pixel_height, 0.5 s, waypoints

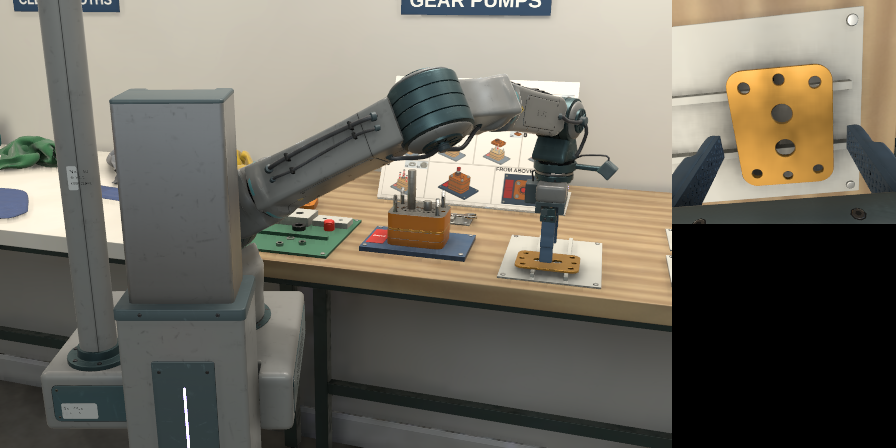R 367 454 1269, 0 100 0, -33 0 -94, 95. Camera 492, 0 31 95, 100 1 0

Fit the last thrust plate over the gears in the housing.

R547255018500500500500
